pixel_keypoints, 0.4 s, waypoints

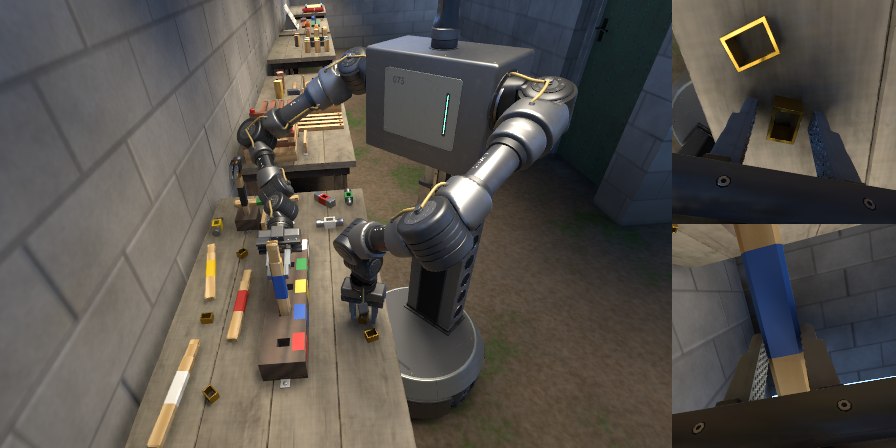R -140 119 876, 6 78 -62, 100 -7 1, 29. L 76 255 999, 5 80 60, -96 -14 26, 46. Base. Camera 818, -5 -80 -59

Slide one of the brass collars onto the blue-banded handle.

R446527521440586523448586522 L526592501523635495530638507 B500500500
